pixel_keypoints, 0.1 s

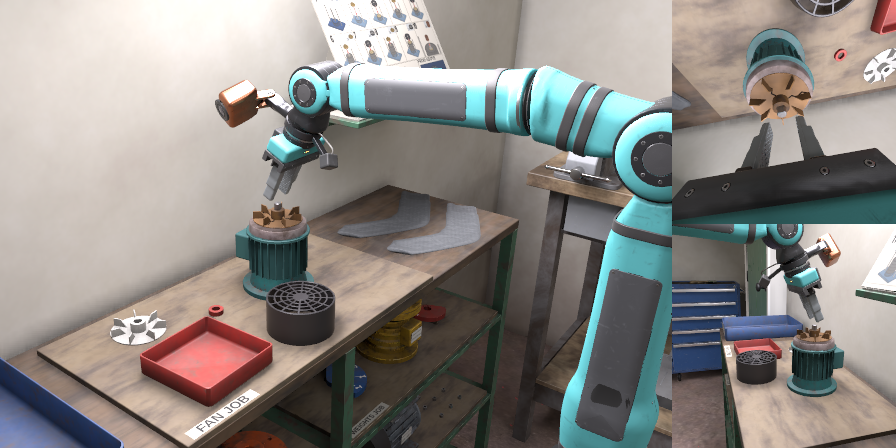R -109 -65 1286, -37 73 58, -58 31 -76, 34. Camera 654, 2 -92 -39

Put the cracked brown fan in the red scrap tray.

R463377503
